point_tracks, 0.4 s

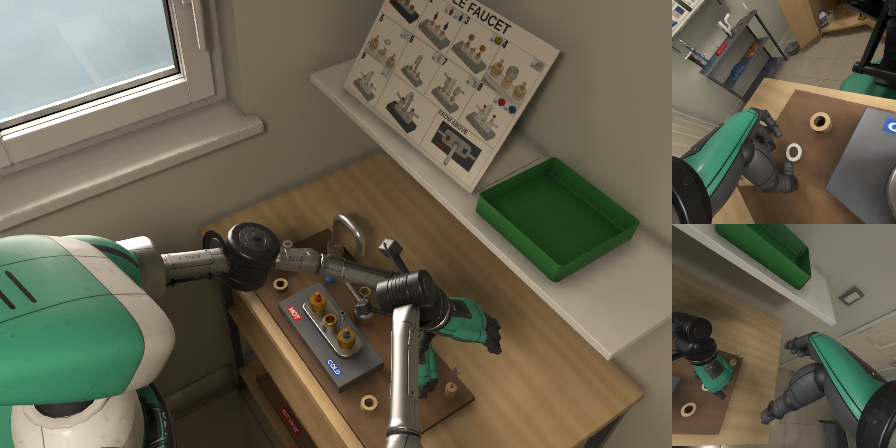R 185 193 1073, -2 69 73, 95 -21 23, 96, tips 15 -12 123, 21 106 124, 4 106 125, -13 107 122, -28 104 102. L 136 337 1337, -3 68 73, -4 -73 68, 25, tips 16 -19 106, 17 -74 108, 6 -44 74, -10 -40 66, -21 -39 59. Base. Camera 1237, 2 -69 -73
0: (461.8, 297.6, 0.986)
1: (416.8, 351.8, 1.060)
2: (482.5, 333.5, 1.086)
3: (0.015, -0.012, 0.123)
4: (0.021, 0.106, 0.124)
5: (0.004, 0.106, 0.125)
6: (-0.013, 0.107, 0.122)
7: (-0.028, 0.104, 0.102)
10: (409.5, 358.9, 1.249)
11: (401.4, 380.8, 1.352)
12: (403.9, 401.0, 1.322)
13: (0.016, -0.019, 0.106)
14: (0.017, -0.074, 0.108)
15: (0.006, -0.044, 0.074)
16: (-0.010, -0.040, 0.066)
17: (-0.021, -0.039, 0.059)
base: (0.000, 0.000, 0.000)

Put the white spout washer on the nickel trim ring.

0: (461.6, 297.5, 0.986)
1: (416.7, 351.7, 1.060)
2: (482.3, 333.4, 1.086)
10: (409.1, 361.6, 1.256)
11: (401.1, 383.2, 1.359)
12: (403.6, 403.3, 1.329)
13: (0.017, -0.019, 0.106)
15: (0.006, -0.044, 0.075)
17: (-0.021, -0.039, 0.060)
